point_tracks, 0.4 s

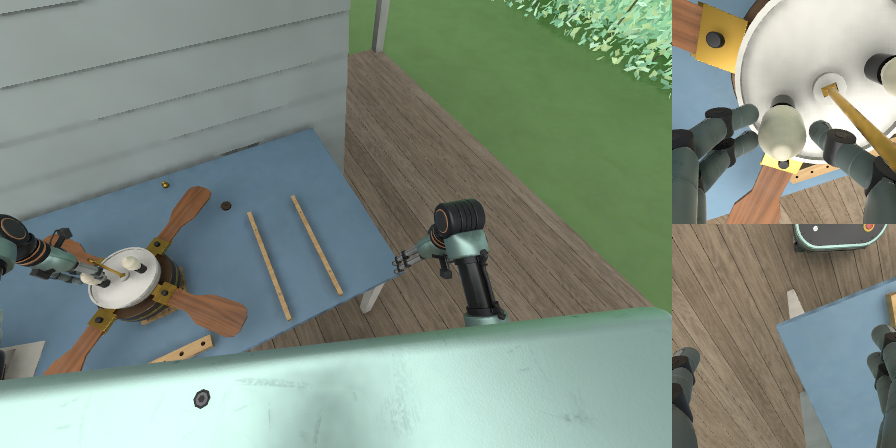R 237 106 713, 0 50 86, -99 9 -5, 126, tips 0 -75 146, 12 74 147, -12 74 147. L -664 142 712, 0 50 86, 100 2 -1, 38, tips 0 28 145, 12 -27 147, -12 -27 147. Base. Camera 916, 0 -50 -87
0: (437.5, 242.9, 0.609)
1: (448.9, 259.7, 0.717)
2: (396.1, 265.0, 0.709)
3: (0.000, -0.075, 0.146)
4: (0.012, 0.074, 0.147)
5: (-0.012, 0.074, 0.147)
10: (47.2, 258.5, 0.608)
11: (99.7, 275.9, 0.712)
12: (78.5, 275.5, 0.712)
13: (0.000, 0.028, 0.145)
14: (0.012, -0.027, 0.147)
15: (-0.012, -0.027, 0.147)
base: (0.000, 0.000, 0.000)

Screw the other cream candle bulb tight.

0: (437.6, 243.0, 0.609)
1: (448.9, 259.7, 0.716)
2: (396.1, 265.1, 0.709)
10: (46.8, 259.2, 0.608)
11: (98.5, 275.9, 0.712)
12: (79.2, 276.1, 0.711)
13: (0.000, 0.024, 0.145)
14: (0.012, -0.022, 0.147)
15: (-0.012, -0.022, 0.147)
